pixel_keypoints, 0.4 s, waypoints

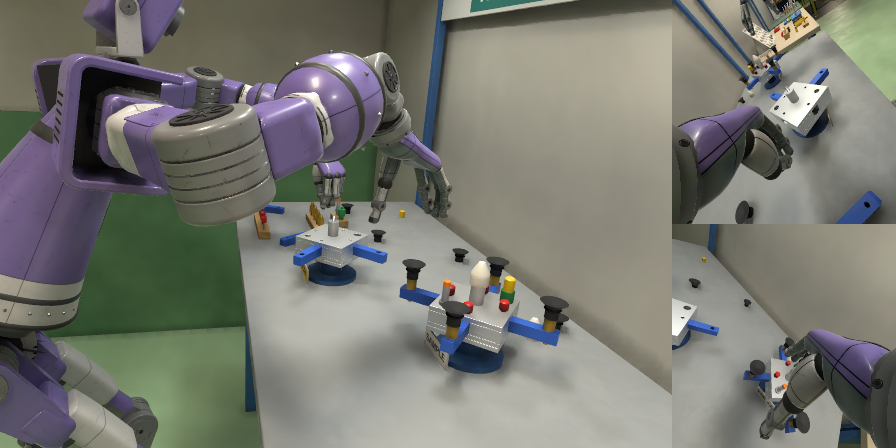R 109 -19 789, -6 95 31, 84 -12 53, 96, tips 15 -12 123, 21 106 124, 4 106 125, -13 107 122. L -30 -53 1257, -7 95 31, -54 -30 79, 0, tips 16 -43 121, 23 -55 124, 6 -53 123, -10 -42 59. Base. Camera 468, 6 -95 -31

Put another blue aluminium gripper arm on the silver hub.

R574368502537486501592474501t500500500r500500500 L484401506479469506482472505t499501503i501505501m501502501r500501507 B500500500
